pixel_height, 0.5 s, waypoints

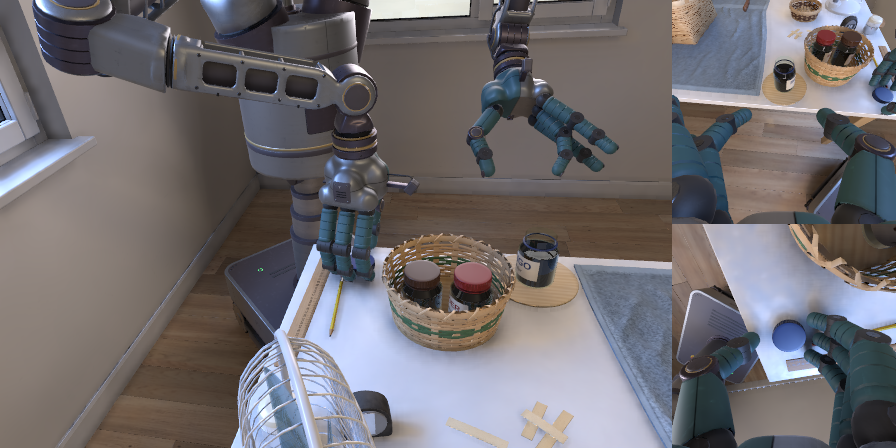R 7 603 842, 0 100 0, -40 0 -91, 93, tips 0 -58 232, 37 50 235, 0 64 235, -37 51 235. L 365 477 950, -9 58 -81, -99 0 11, 115, tips 0 73 232, 37 -164 206, 0 -70 235, -37 -164 207. Camera 632, -4 53 85, 100 8 0

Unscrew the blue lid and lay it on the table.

R358222104500500500491t500503499i500502500m500493500r500499500 L521164156500500500501t500500500i500500500m500500500r500500500
